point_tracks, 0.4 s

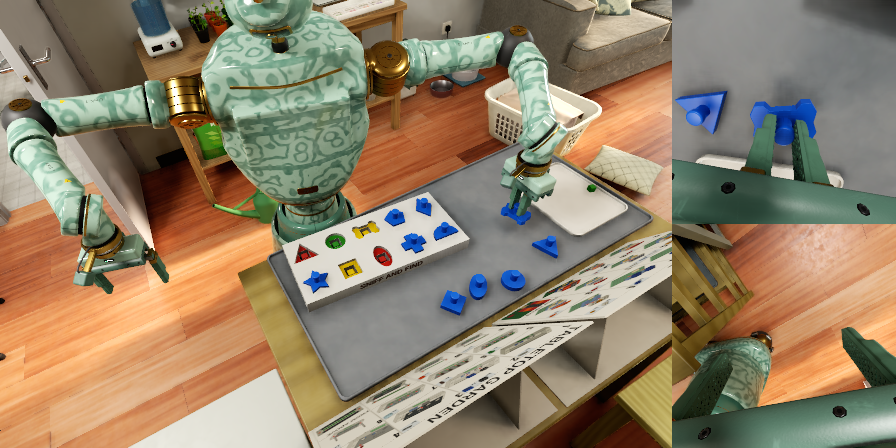R -432 125 853, 9 68 73, -98 19 -6, 110. L 444 -41 963, 9 68 73, -41 -64 65, 17. Base. Camera 789, -9 -68 -73
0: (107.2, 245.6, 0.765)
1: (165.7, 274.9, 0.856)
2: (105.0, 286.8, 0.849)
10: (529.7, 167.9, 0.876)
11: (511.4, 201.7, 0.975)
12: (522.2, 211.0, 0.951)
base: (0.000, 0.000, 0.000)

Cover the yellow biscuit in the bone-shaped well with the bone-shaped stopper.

0: (107.1, 245.7, 0.765)
1: (165.6, 275.0, 0.857)
2: (105.0, 286.9, 0.849)
10: (498.1, 157.6, 0.852)
11: (483.8, 195.6, 0.946)
12: (491.0, 199.9, 0.934)
